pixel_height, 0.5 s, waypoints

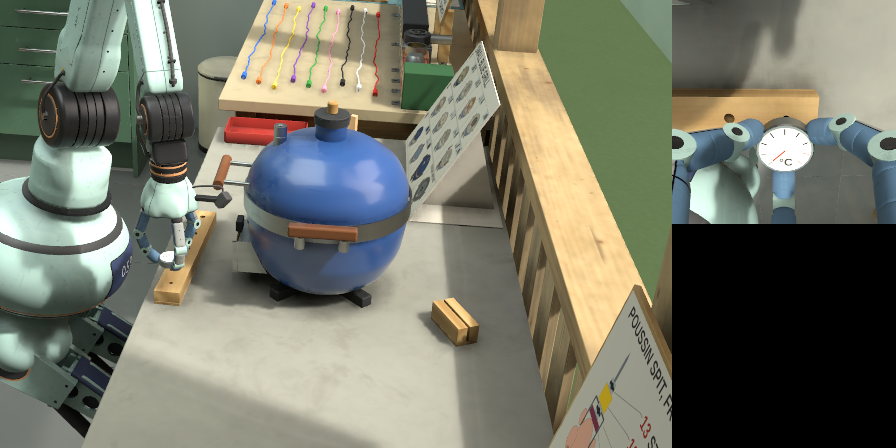R -231 824 1452, 1 100 0, -57 1 -82, 34, tips 0 -24 144, 22 13 144, -22 13 145. Base. Camera 901, 3 46 89, 100 -6 0

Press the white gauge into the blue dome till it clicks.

R174193194501500502486t500528485i465480476m537478471 B500500500
